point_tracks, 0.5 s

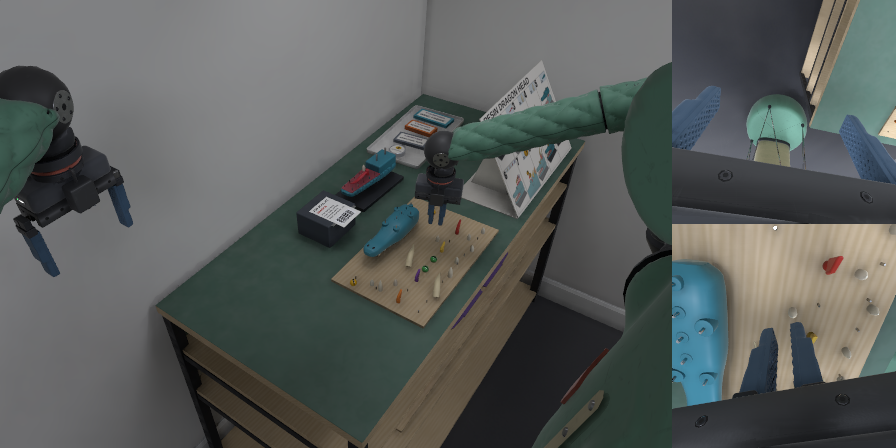R 255 -13 1434, 4 76 65, 96 15 -23, 14. L -341 23 778, 4 76 64, 58 -54 61, 110. Base. Camera 1007, -4 -76 -65
0: (439.0, 180.0, 1.356)
1: (428.4, 217.0, 1.438)
2: (441.7, 219.0, 1.430)
10: (57.3, 168.1, 0.700)
11: (126.2, 214.9, 0.817)
12: (46.0, 267.5, 0.738)
base: (0.000, 0.000, 0.000)

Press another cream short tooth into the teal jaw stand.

0: (441.7, 187.9, 1.360)
1: (430.9, 224.6, 1.442)
2: (444.2, 226.3, 1.435)
10: (57.1, 168.2, 0.701)
11: (126.0, 214.9, 0.818)
12: (45.9, 267.5, 0.739)
